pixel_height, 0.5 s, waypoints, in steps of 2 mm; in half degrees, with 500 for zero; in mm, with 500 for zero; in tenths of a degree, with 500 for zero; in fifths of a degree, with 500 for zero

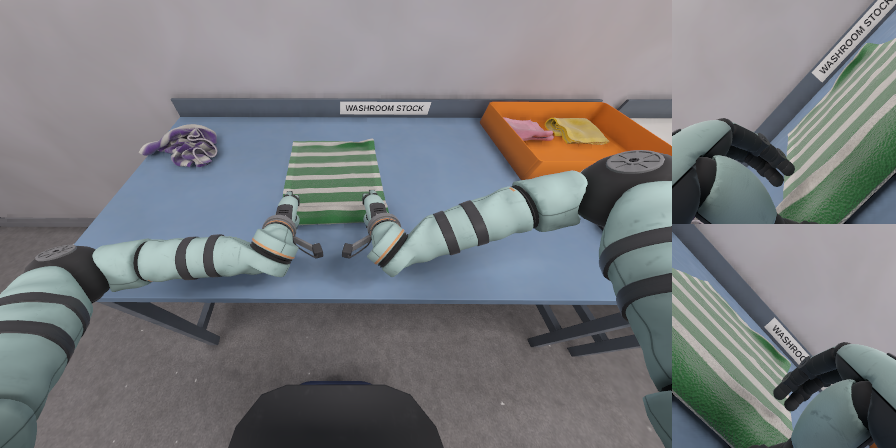R 80 440 369, -2 86 50, -3 -50 86, 40, tips 13 13 104, 18 66 105, 3 66 105. L -103 440 364, -1 87 50, 3 50 -87, 41, tips 13 -13 104, 17 -66 106, 4 -66 105. Base. Head 0 40. Camera 1277, 0 80 60, 100 0 0

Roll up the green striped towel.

R366214413500500500501t500501500i500499500m500498500 L295215413500500500499t500498500i500502500m500502500 B500500500
